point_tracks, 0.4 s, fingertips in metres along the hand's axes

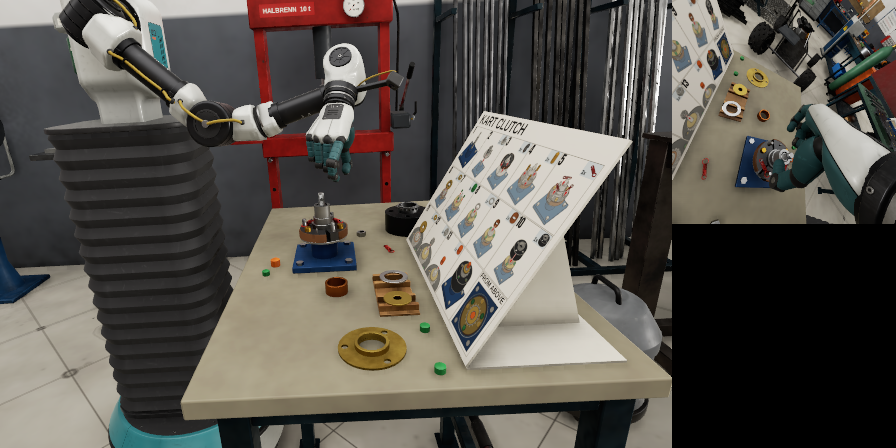R 9 -82 772, 5 94 33, -29 33 -90, 31, tips 16 15 108, 16 79 108, 6 43 74, -10 40 66, -21 39 59. Base. Camera 1185, -5 -94 -32
0: (336.9, 111.9, 0.733)
1: (343.7, 175.5, 0.795)
2: (335.9, 181.8, 0.749)
3 thumb: (0.016, 0.015, 0.108)
4 index: (0.016, 0.079, 0.108)
5 middle: (0.006, 0.043, 0.074)
6 ring: (-0.010, 0.040, 0.066)
7 little: (-0.021, 0.039, 0.059)
base: (0.000, 0.000, 0.000)

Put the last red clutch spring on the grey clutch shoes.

0: (337.0, 111.6, 0.734)
1: (343.7, 175.2, 0.796)
2: (335.9, 181.5, 0.750)
4 index: (0.016, 0.079, 0.109)
base: (-0.011, -0.072, 0.129)
